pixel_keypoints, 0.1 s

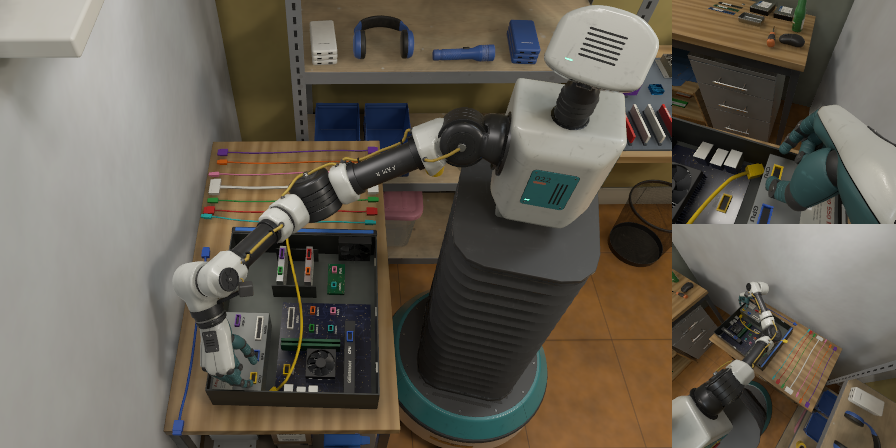R -174 298 1145, 45 55 71, -9 81 -57, 17, tips 15 24 124, 15 70 126, 6 43 74, -10 40 66, -22 39 59. Base. Camera 1215, 0 -59 -81

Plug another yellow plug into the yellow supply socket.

R378680494414701496412727495t500500500i500500500m500500500r500500499l500500499 B500500500
